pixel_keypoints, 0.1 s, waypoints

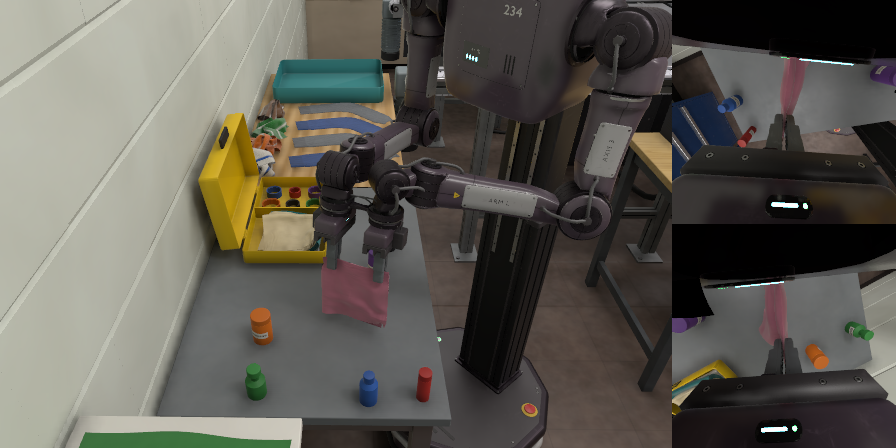R -6 80 1135, -5 89 46, -40 41 -82, 3. L 89 104 1101, -5 89 46, 39 -40 83, 4. Base. Camera 905, -2 -81 -59

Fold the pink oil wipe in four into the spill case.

R499474500496548497493553502 L546495496542570493538576497 B500500500
